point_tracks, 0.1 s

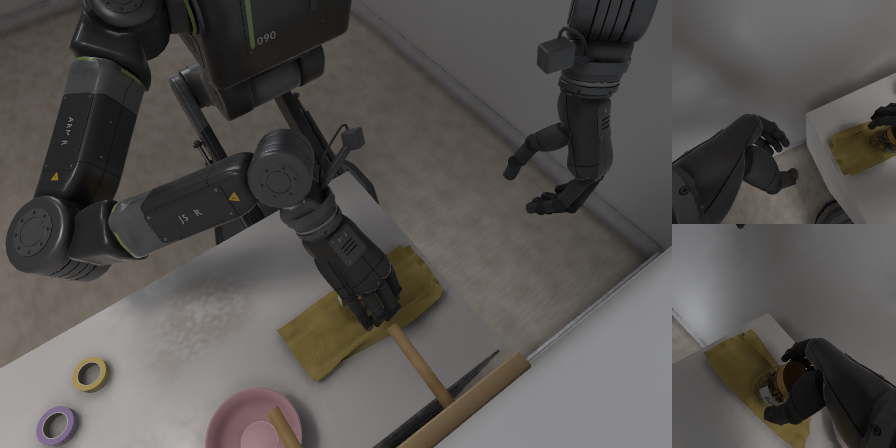R 36 86 638, 3 52 85, 76 54 -36, 74, tips 15 2 125, 21 91 126, 3 91 126, -13 89 122, -28 92 108. L 245 -47 591, -39 42 82, -55 -82 16, 35, tips 15 -22 125, 21 -72 125, 4 -71 125, -13 -72 121, -28 -74 109. Camera 660, -3 -52 -85
0: (362.4, 242.9, 0.536)
1: (335.2, 265.3, 0.655)
2: (387.7, 305.0, 0.621)
3: (0.015, 0.002, 0.125)
4: (0.021, 0.091, 0.126)
5: (0.003, 0.091, 0.126)
6: (-0.013, 0.089, 0.122)
7: (-0.028, 0.092, 0.108)
10: (605.9, 132.7, 0.492)
11: (511.6, 169.9, 0.595)
12: (537.7, 204.1, 0.586)
13: (0.015, -0.022, 0.125)
14: (0.021, -0.072, 0.125)
15: (0.004, -0.071, 0.125)
16: (-0.013, -0.072, 0.121)
17: (-0.028, -0.074, 0.109)

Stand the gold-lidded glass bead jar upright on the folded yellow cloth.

0: (362.4, 242.9, 0.536)
1: (334.1, 264.4, 0.656)
2: (388.9, 305.9, 0.621)
3: (0.015, 0.000, 0.124)
4: (0.021, 0.094, 0.126)
5: (0.004, 0.093, 0.126)
6: (-0.013, 0.094, 0.122)
7: (-0.028, 0.094, 0.107)
10: (605.8, 132.6, 0.492)
11: (511.6, 169.8, 0.595)
12: (537.7, 204.0, 0.586)
16: (-0.012, -0.072, 0.122)
17: (-0.027, -0.074, 0.109)
